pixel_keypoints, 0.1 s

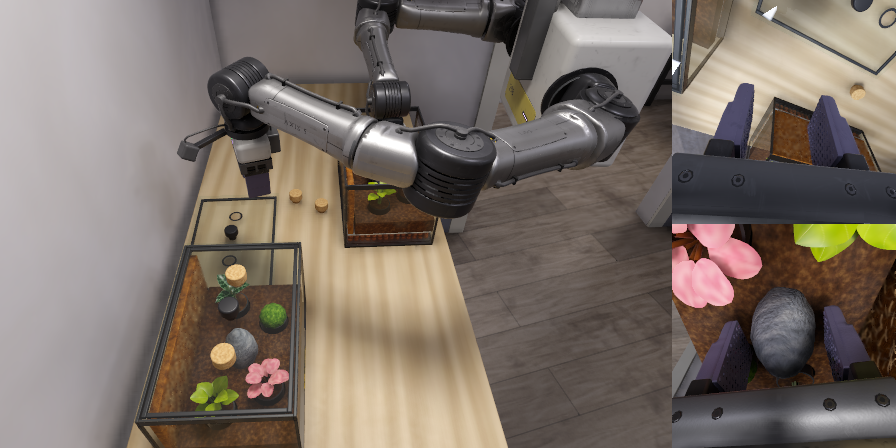R 111 -131 1038, 0 72 70, -96 20 -21, 62. L -142 -79 788, 0 72 70, -32 -66 68, 48. Base. Camera 739, 0 -72 -70

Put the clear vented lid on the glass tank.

R552319467571384473524398466 L410343500 B500500500
